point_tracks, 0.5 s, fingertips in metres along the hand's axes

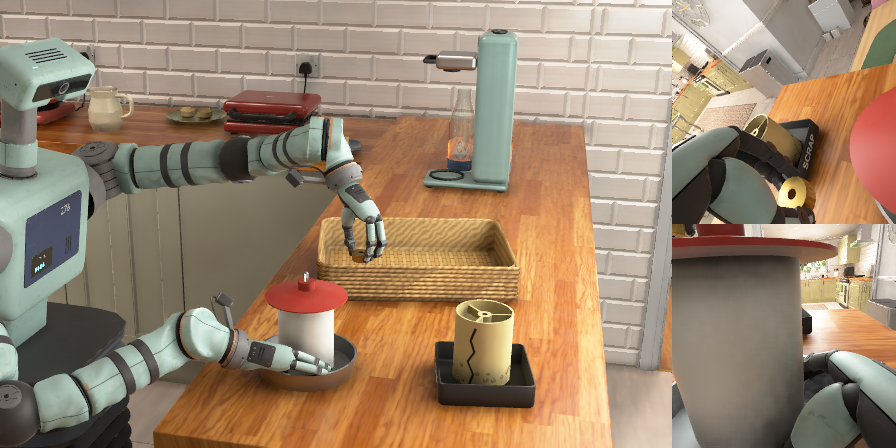R -63 237 1536, 41 39 82, 87 9 -48, 81, tips 18 -20 98, 18 97 99, 7 98 100. L 43 48 1563, -1 95 33, -73 -23 64, 23, tips 13 -20 104, 20 -56 106, 5 -55 105. Base. Camera 743, 1 -94 -33
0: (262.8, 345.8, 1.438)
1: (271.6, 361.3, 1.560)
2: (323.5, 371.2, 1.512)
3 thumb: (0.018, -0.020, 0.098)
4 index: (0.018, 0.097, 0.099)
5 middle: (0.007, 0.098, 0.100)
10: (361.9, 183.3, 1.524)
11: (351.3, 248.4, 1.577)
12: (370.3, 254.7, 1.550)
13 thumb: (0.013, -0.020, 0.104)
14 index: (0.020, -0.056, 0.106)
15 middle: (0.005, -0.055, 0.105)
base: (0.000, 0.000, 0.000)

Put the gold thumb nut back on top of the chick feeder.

0: (263.5, 349.5, 1.439)
1: (272.4, 364.4, 1.562)
2: (324.0, 374.9, 1.514)
3 thumb: (0.012, -0.021, 0.098)
4 index: (0.018, 0.098, 0.099)
5 middle: (0.003, 0.098, 0.100)
10: (314.5, 172.6, 1.458)
11: (306.7, 242.9, 1.502)
12: (322.7, 245.3, 1.492)
13 thumb: (0.015, -0.036, 0.100)
14 index: (0.019, -0.047, 0.104)
15 middle: (0.005, -0.048, 0.103)
